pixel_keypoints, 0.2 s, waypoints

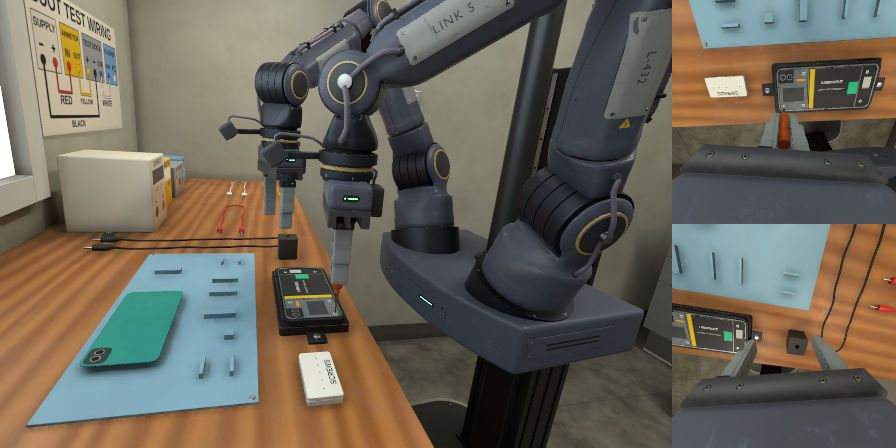R -107 -17 664, -8 96 28, -45 -28 85, 80. L 4 60 469, -7 96 27, -8 -27 96, 13. Camera 1085, 7 -96 -27

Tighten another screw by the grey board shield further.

R443385500 L510426496501560485503569512
